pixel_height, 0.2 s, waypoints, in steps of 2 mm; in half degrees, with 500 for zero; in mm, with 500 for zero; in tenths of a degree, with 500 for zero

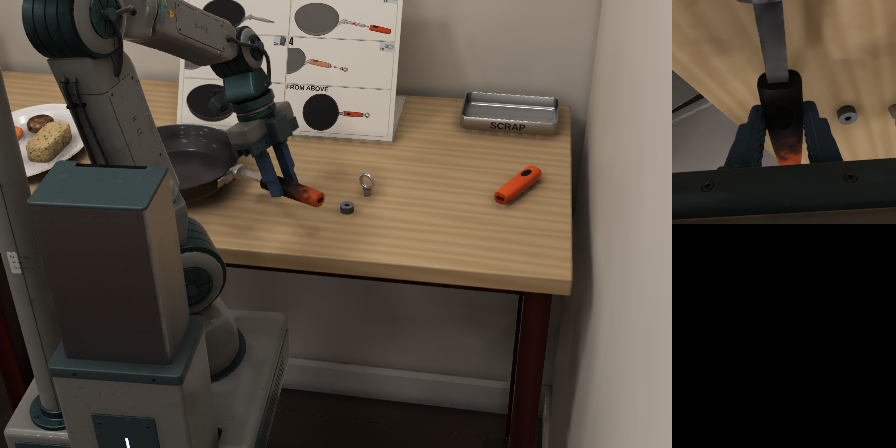R -108 796 1319, 28 94 -19, 57 0 82, 29. Base. Camera 1723, -2 55 83, 100 3 0

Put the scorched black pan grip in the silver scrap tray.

R305191463500500500490 B500500500
